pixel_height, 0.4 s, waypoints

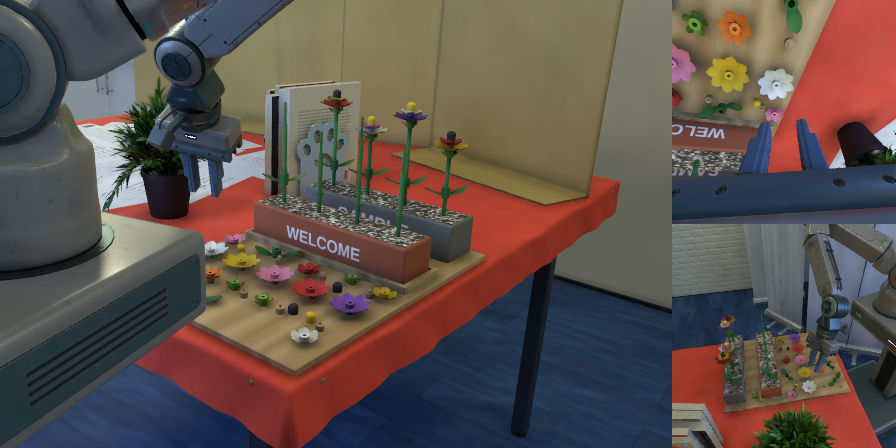R -185 306 983, 0 92 40, -96 -11 25, 25. Base. Camera 442, 1 34 94, 100 -4 0

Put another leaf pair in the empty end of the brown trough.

R163237076491445509500 B500500500
